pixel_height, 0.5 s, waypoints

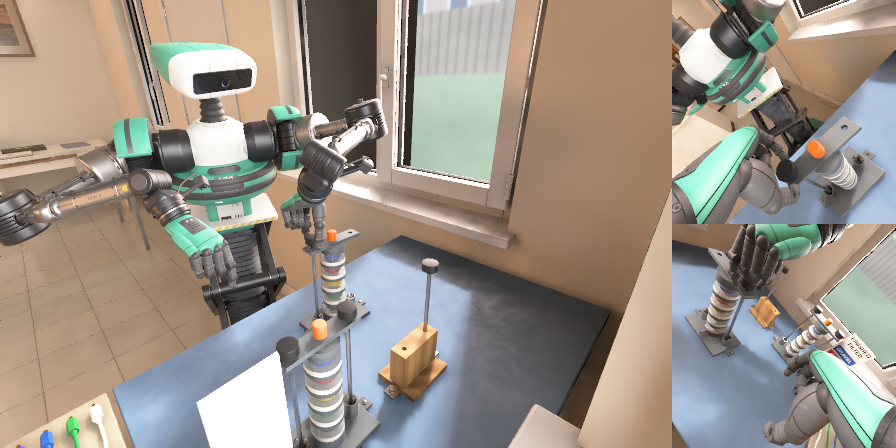R -262 369 586, 0 100 -1, 89 -1 -46, 49, tips 15 3 124, 15 90 125, 6 44 75, -10 40 66, -22 39 59. L -69 332 669, 0 100 0, 51 0 -86, 23, tips 15 -20 124, 16 -73 126, 7 -44 64, -10 -42 57, -22 -42 52. Base. Camera 583, -2 41 91, 100 5 0

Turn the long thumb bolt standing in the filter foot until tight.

R215276214500500500500t500500500i500500500m500500500r500500499l500500500 L311237253501368499502t500501500i499498499m499501509r500503508l501503508 B500500500
